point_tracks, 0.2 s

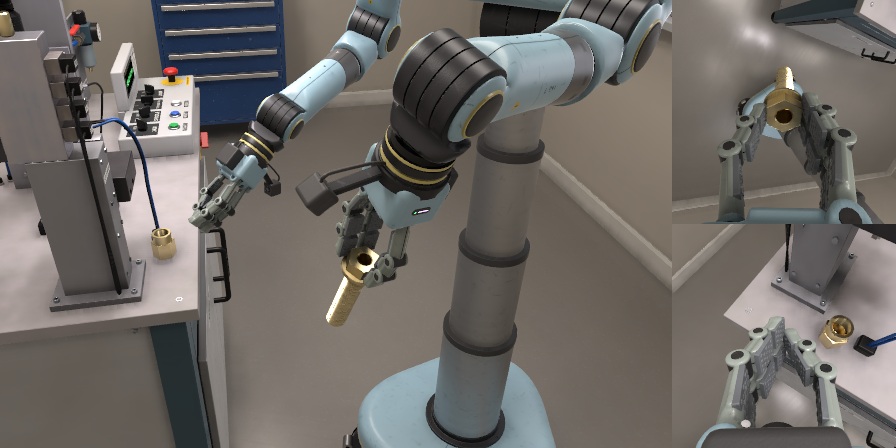R -234 -2 1009, -60 79 -11, -69 -44 57, 0. L 31 39 624, -24 63 74, -41 -76 51, 32. Camera 1471, 0 -85 -53
0: (240.6, 166.3, 1.022)
1: (200.3, 224.2, 1.003)
2: (193.7, 219.0, 1.014)
10: (401.5, 182.7, 0.535)
11: (354.0, 241.0, 0.637)
12: (375.4, 280.2, 0.611)

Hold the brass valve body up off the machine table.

0: (241.4, 166.8, 1.024)
1: (204.6, 227.8, 0.998)
2: (189.6, 215.0, 1.026)
10: (402.0, 181.9, 0.534)
11: (360.5, 251.9, 0.628)
12: (368.7, 267.0, 0.618)
